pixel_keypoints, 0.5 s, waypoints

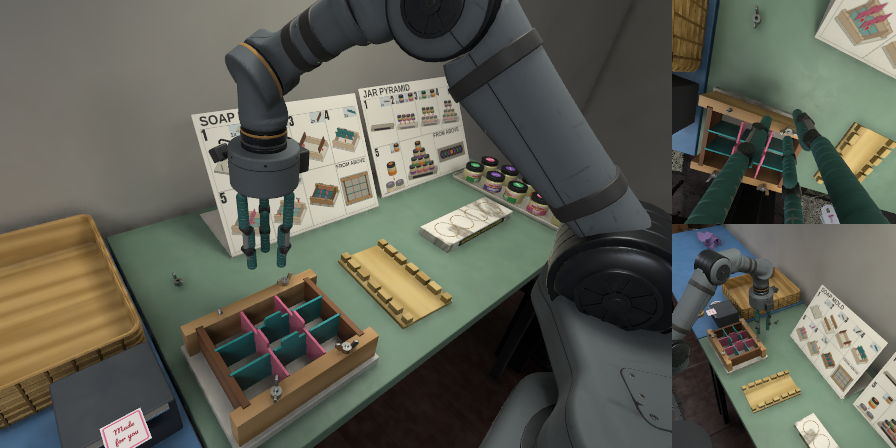R -118 52 639, -9 82 57, -21 -57 79, 40. Base. Camera 539, 8 -82 -57

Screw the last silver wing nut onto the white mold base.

R370435527393531555362521495
